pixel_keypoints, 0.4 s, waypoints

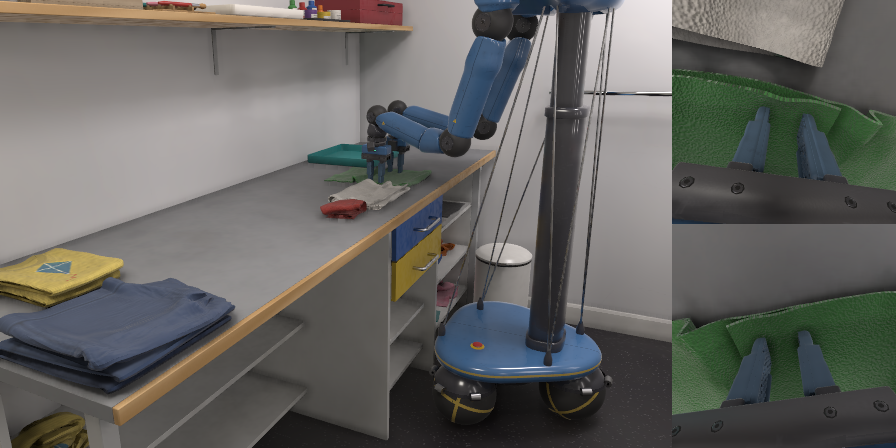R 228 -211 2245, -1 95 30, 89 14 -44, 30. L 142 -160 2083, 0 95 31, -89 -14 44, 30. Base. Camera 1273, -2 -96 -29

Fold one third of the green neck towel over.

R556358500547403502562406500 L535369497526418499541421497
